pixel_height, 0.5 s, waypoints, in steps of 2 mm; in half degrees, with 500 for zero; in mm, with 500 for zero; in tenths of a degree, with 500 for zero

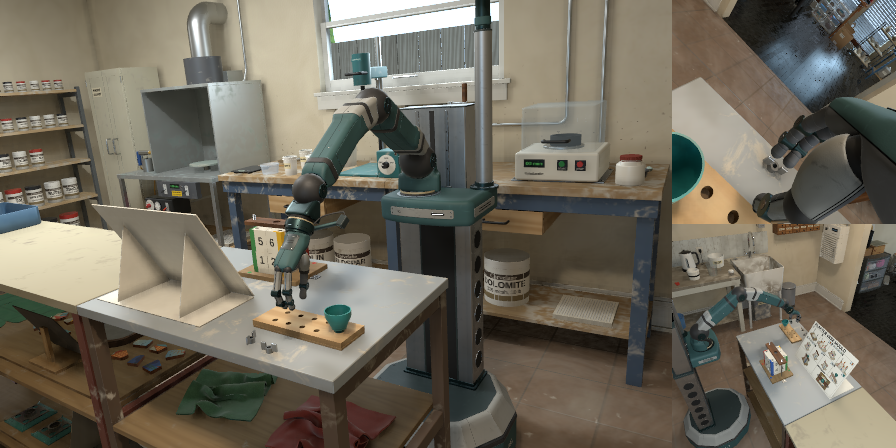R -121 429 1028, 0 100 2, -50 1 -86, 38, tips 16 21 124, 24 73 125, 6 74 125. Base. Camera 1346, -2 26 97, 100 8 0

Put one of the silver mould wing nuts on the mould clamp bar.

R267331433498504501491t500505500i500496500m500496500 B500500500
